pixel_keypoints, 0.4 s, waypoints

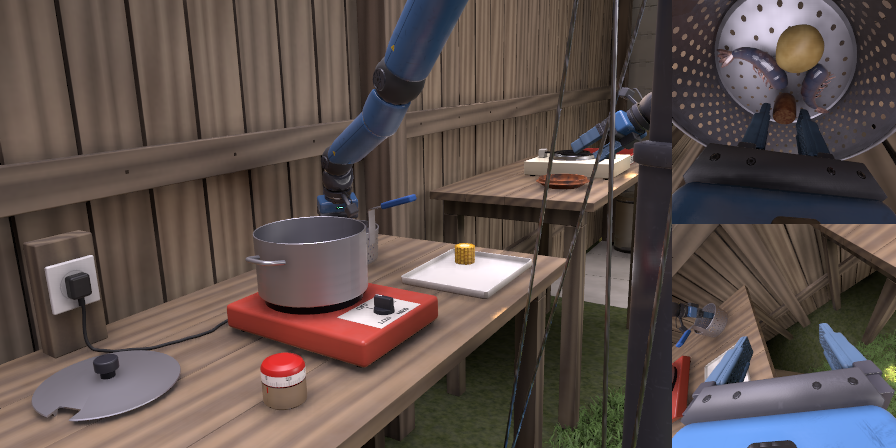R 625 -180 1448, -59 47 66, 79 14 60, 94. L 3 41 1496, 0 87 50, -98 10 -18, 38. Base. Camera 423, -6 -97 -23

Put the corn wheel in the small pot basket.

R794348500 L510407484497474486522471486 B500500500
